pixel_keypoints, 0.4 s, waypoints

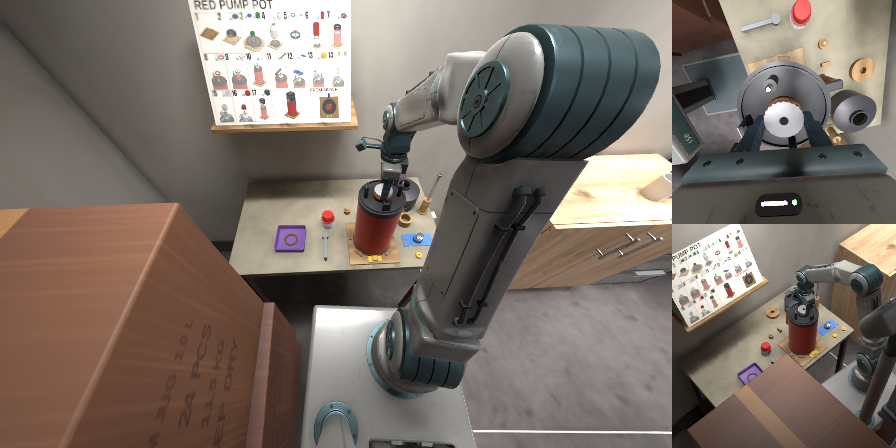R 150 -109 695, 0 58 81, 13 -81 58, 55. Base. Head 2 54. Camera 1512, 0 -58 -81

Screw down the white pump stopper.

R555398501538451519556442482 B500500500
